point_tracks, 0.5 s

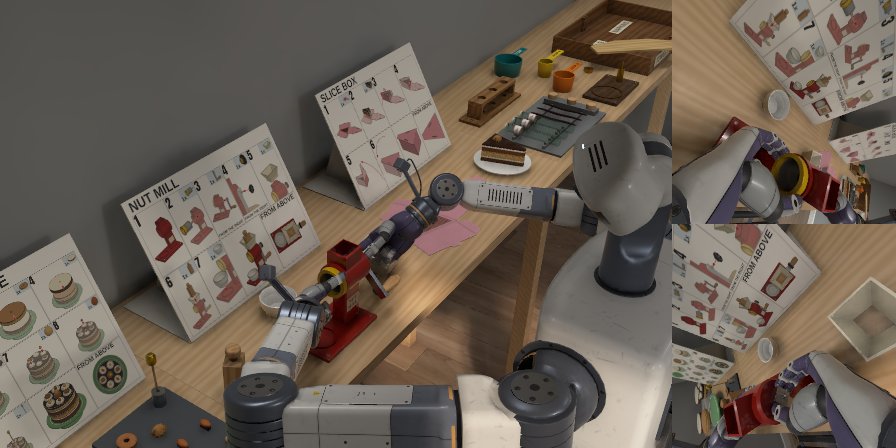R 51 66 1694, -56 51 -65, -51 41 76, 19, tips 14 31 124, 24 64 125, 6 65 125, -10 43 56, -22 41 51. L -12 114 1620, 58 -43 69, 54 -43 -72, 54, tips 14 -12 124, 24 -80 125, 6 -81 125, -10 -43 56, -22 -42 51. Base. Camera 1956, 1 -84 -55
0: (392.0, 225.3, 1.773)
1: (366.1, 252.6, 1.680)
2: (355.6, 260.0, 1.709)
3: (0.014, 0.031, 0.124)
4: (0.024, 0.064, 0.125)
5: (0.006, 0.065, 0.125)
6: (-0.010, 0.043, 0.056)
7: (-0.022, 0.041, 0.051)
10: (289.3, 315.5, 1.537)
11: (339.1, 275.9, 1.593)
12: (318.3, 290.7, 1.647)
13: (0.014, -0.012, 0.124)
14: (0.024, -0.080, 0.125)
15: (0.006, -0.081, 0.125)
16: (-0.010, -0.043, 0.056)
17: (-0.022, -0.042, 0.051)
base: (0.000, 0.000, 0.000)

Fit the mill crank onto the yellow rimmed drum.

0: (400.5, 215.0, 1.804)
1: (381.8, 242.1, 1.703)
2: (364.1, 252.5, 1.747)
3: (0.015, 0.018, 0.124)
4: (0.024, 0.074, 0.125)
5: (0.006, 0.074, 0.125)
6: (-0.010, 0.041, 0.061)
7: (-0.022, 0.039, 0.055)
10: (289.9, 315.4, 1.539)
11: (337.5, 277.4, 1.600)
12: (321.0, 289.4, 1.643)
13: (0.015, -0.044, 0.118)
14: (0.022, -0.064, 0.123)
15: (0.006, -0.065, 0.121)
17: (-0.021, -0.041, 0.051)
